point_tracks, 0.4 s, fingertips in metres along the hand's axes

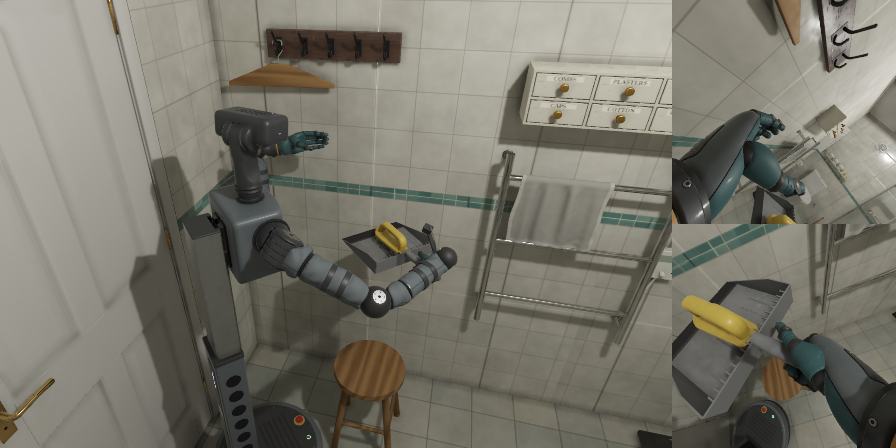R 236 160 1432, -68 42 60, 65 -3 76, 0, tips 64 96 80, 22 41 80, 5 38 65, -10 38 59, -24 37 54. L -66 -292 1580, 86 22 -45, -49 54 -68, 87, tips 15 4 124, 21 -98 126, 4 -98 126, -12 -98 122, -28 -98 106. Camera 1939, -1 -85 -52
0: (438.6, 258.6, 1.360)
1: (406.6, 272.8, 1.424)
2: (409.8, 272.1, 1.439)
3 thumb: (0.064, 0.096, 0.080)
4 index: (0.022, 0.041, 0.080)
5 middle: (0.005, 0.038, 0.065)
6 ring: (-0.010, 0.038, 0.059)
7 little: (-0.024, 0.037, 0.054)
10: (288.9, 136.6, 1.634)
11: (308.4, 147.6, 1.544)
12: (324.2, 135.0, 1.616)
13 thumb: (0.015, 0.004, 0.124)
14 index: (0.021, -0.098, 0.126)
15 middle: (0.004, -0.098, 0.126)
16 ring: (-0.012, -0.098, 0.122)
17 little: (-0.028, -0.098, 0.106)

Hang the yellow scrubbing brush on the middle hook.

0: (438.9, 258.9, 1.359)
1: (406.6, 272.6, 1.424)
2: (409.9, 271.8, 1.439)
3 thumb: (0.064, 0.096, 0.081)
4 index: (0.022, 0.040, 0.075)
5 middle: (0.005, 0.041, 0.061)
6 ring: (-0.011, 0.037, 0.058)
7 little: (-0.024, 0.037, 0.055)
10: (307.0, 142.9, 1.603)
11: (324.1, 164.4, 1.529)
12: (342.3, 150.8, 1.593)
16 ring: (-0.012, -0.099, 0.122)
17 little: (-0.027, -0.098, 0.106)
